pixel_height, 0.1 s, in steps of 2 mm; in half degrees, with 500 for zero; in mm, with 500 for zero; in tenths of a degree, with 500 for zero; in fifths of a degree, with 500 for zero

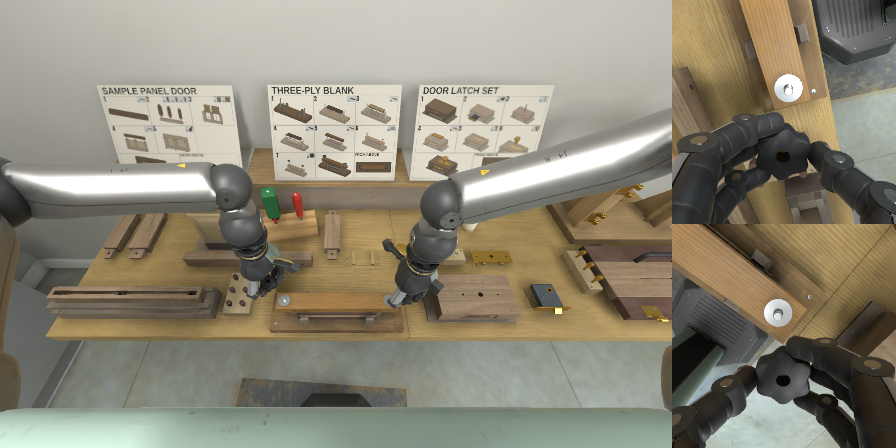R 167 611 260, 1 100 0, 75 0 67, 37, tips 0 -29 145, 23 11 146, 0 26 146, -23 13 146. L -167 611 294, 0 100 0, -35 0 -94, 36, tips 0 27 145, 23 -9 146, 0 -27 145, -23 -16 146. Base. Head 0 52. Camera 1625, 0 79 61, 100 0 0

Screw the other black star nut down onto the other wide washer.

R402293504501500500485t500515496i500494498m500490497r500492497 L270283505500500500485t500476492i500502499m500516495r500518492 B500500500 E501500
